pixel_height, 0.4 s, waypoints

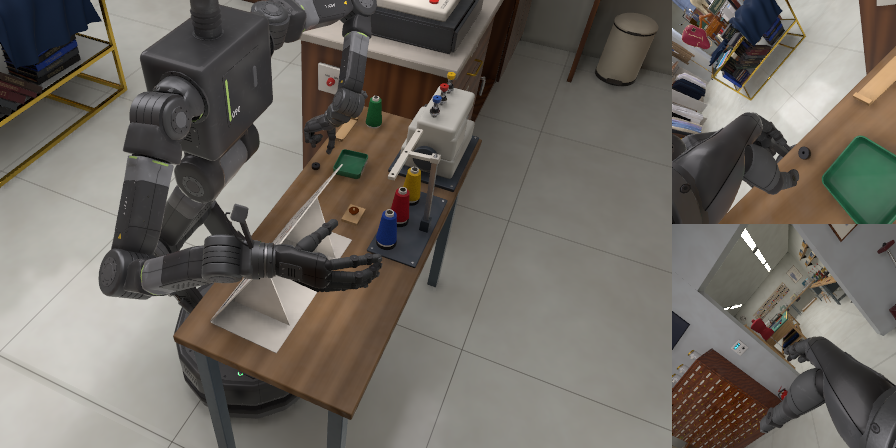R 51 753 697, 79 7 61, 61 -6 -79, 96, tips 15 -12 123, 21 106 124, 4 106 125, -13 107 122, -28 104 102. L -13 1144 1458, 1 100 -8, 82 -5 -57, 26, tips 15 -18 124, 15 -75 126, 6 -44 74, -10 -40 66, -21 -39 59. Base. Camera 1240, 2 71 70, 100 -3 0

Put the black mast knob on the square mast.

R352242487 L315150071508492501500i500500500m500500500r500500500l499500500 B500500500
